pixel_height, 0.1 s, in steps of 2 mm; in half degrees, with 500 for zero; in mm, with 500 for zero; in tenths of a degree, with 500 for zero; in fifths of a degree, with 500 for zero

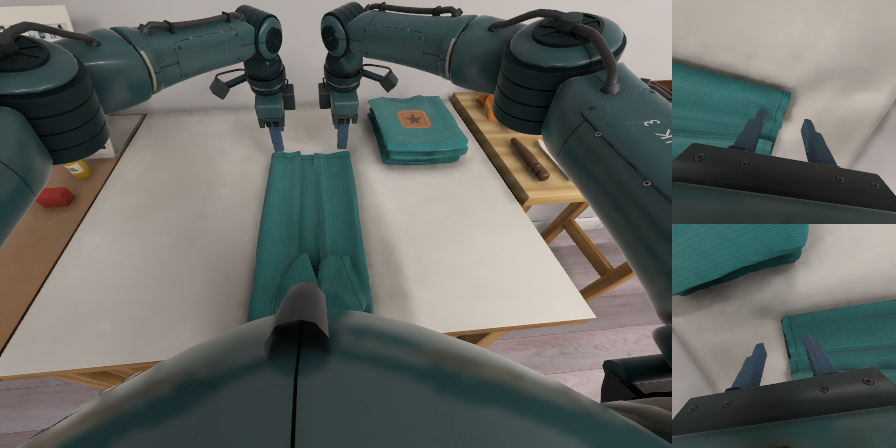R 10 359 541, -2 99 16, 10 16 -98, 52. L -126 359 532, -2 99 17, -10 -17 98, 51. Base. Head -6 52. Camera 1211, 0 78 62, 100 0 0

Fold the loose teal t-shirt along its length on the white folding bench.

R340134426 L277137426 B505500500
